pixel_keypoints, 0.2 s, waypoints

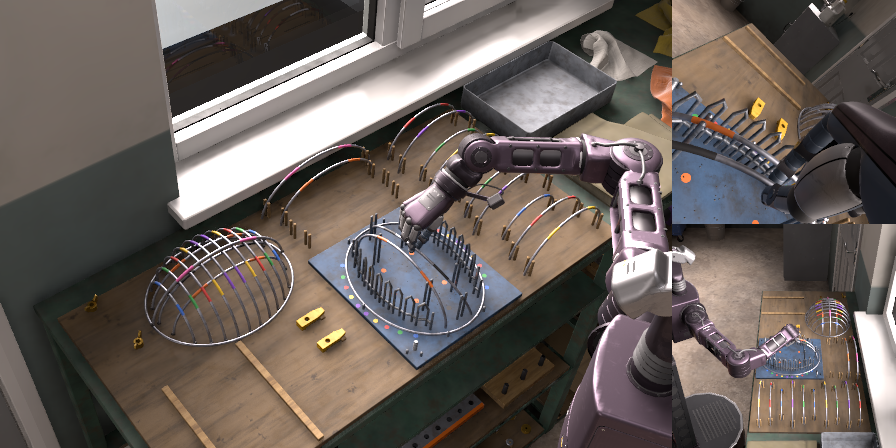R 143 40 1546, -20 73 66, -79 28 -54, 0, tips 12 32 105, 14 46 106, 6 37 57, -8 33 51, -18 33 46. Base. Camera 1269, 3 -68 -73

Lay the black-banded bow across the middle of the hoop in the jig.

R596451495t501507498i501493498m500500500r500501500l500500500 B500500500
